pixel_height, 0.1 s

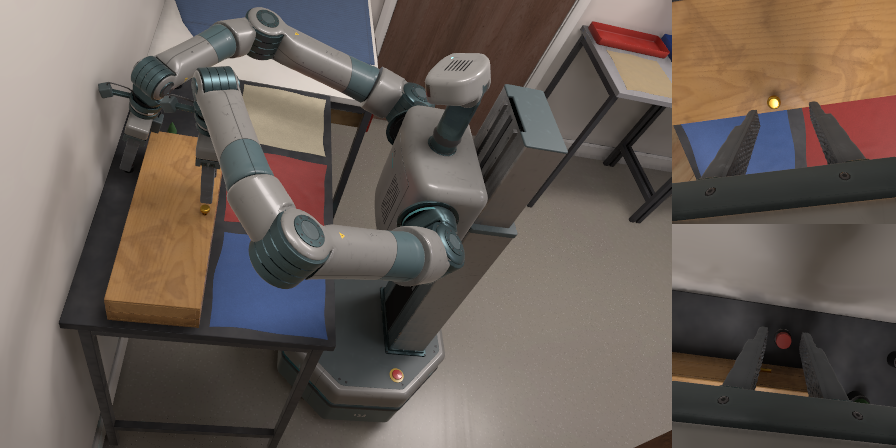R -275 1013 948, -25 97 0, -2 0 100, 42. L -69 894 797, 0 100 0, -2 0 100, 65. Base. Camera 1054, 18 76 63, 97 -23 0

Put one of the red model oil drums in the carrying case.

R127157042500500500496 L208184160500500500500 B500500500
